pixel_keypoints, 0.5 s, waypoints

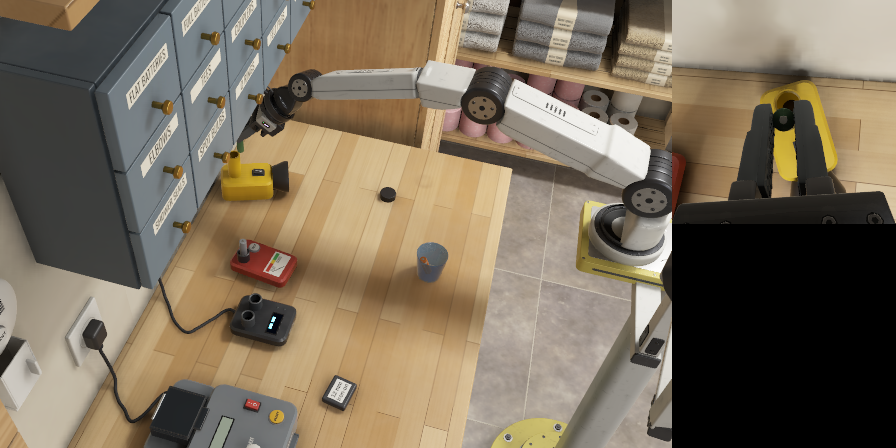R -193 -184 1533, -73 41 55, 9 -74 67, 13. Camera 1190, 4 -67 -74

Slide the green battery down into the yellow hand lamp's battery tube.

R437337515396383517398374512
